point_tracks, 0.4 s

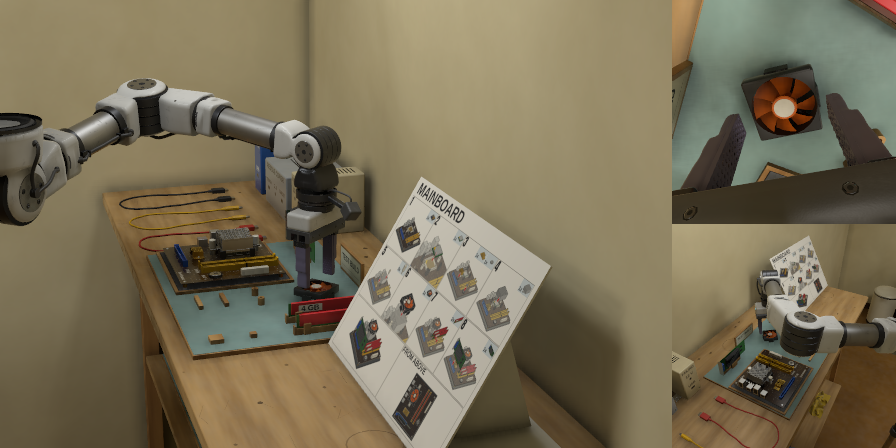R -34 86 1929, -1 95 31, -54 26 -80, 67. Camera 728, 0 -95 -31
0: (315.4, 206.1, 1.892)
1: (329.1, 265.5, 1.964)
2: (301.1, 280.2, 1.894)

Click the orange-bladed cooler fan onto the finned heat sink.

0: (315.4, 209.4, 1.894)
1: (329.2, 268.6, 1.965)
2: (301.3, 283.5, 1.896)
